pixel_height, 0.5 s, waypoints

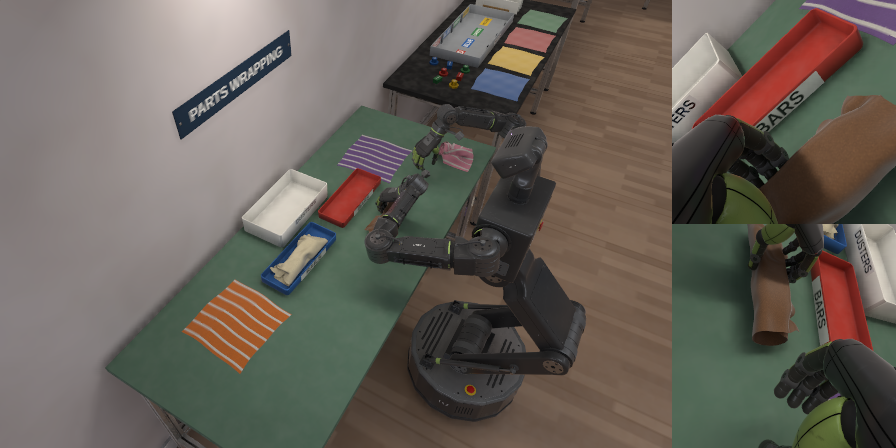R 359 1271 1521, 15 99 8, -87 17 -46, 37, tips 15 21 124, 21 73 125, 4 73 125, -12 74 121, -28 75 109. L 198 1344 1341, 0 100 0, 79 0 -62, 45, tips 20 -11 125, 21 -72 127, 4 -70 127, -13 -68 122, -28 -61 109. Base. Camera 1407, -1 73 69, 100 1 0

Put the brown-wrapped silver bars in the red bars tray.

R427164136500500500499t500500500i500500500m500500500r500500500l500500500 L375196088500501500485t500451484i499529491m501518494r501505499l500499500
